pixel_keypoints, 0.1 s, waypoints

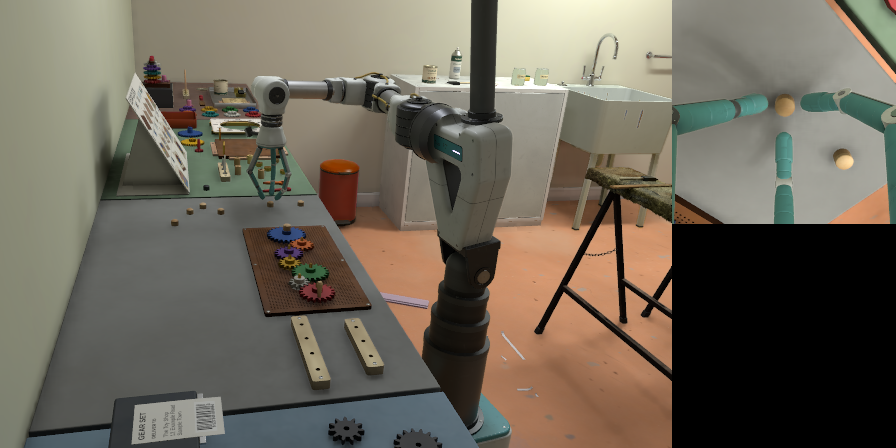R -189 -85 1763, -6 93 37, 88 -13 45, 32, tips 0 -22 200, 20 12 200, -19 11 199. Base. Camera 625, 6 -93 -37

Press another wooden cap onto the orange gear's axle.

R435406504427466506441464504t500500500i500500500m500500500 B500499500
